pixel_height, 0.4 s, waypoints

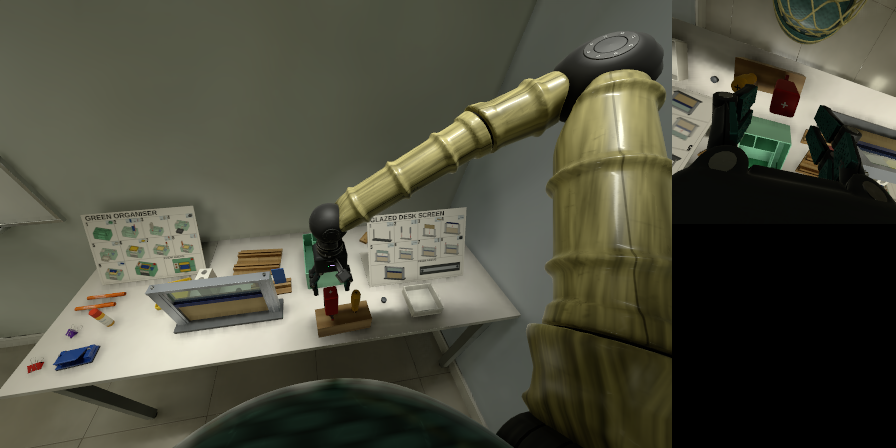R -15 553 367, 0 100 0, -99 0 -17, 75. Base. Camera 825, 0 66 75, 100 0 0

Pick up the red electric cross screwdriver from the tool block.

R330297193500499500483 B500500500
